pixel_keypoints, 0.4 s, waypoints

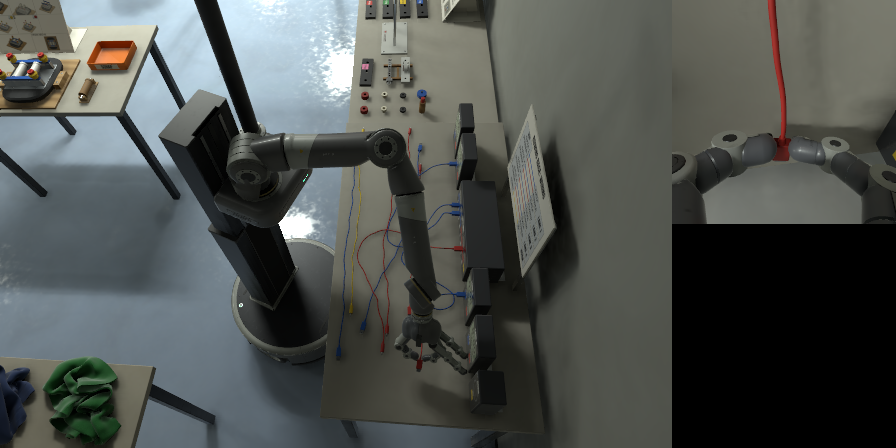R 260 413 1420, 8 84 53, 95 9 -28, 9, tips 0 -18 158, 30 125 156, 0 14 160, -30 126 155. Base. Camera 1507, -8 -51 -86

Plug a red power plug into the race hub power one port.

R581636507578679506585679508t500518488i500500500m500473481r500499500 B500500500
